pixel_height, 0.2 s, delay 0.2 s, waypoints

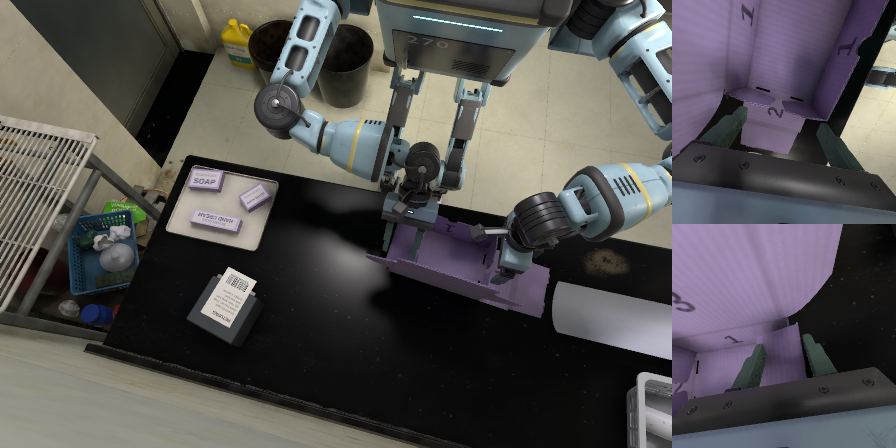R 97 863 291, -18 77 -62, -95 1 30, 52. L 309 841 260, -1 100 -1, 29 1 96, 98. Base. Camera 941, -5 92 38, 100 5 0

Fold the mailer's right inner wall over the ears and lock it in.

R399248076500500500500 L495259091500500500508 B500500500
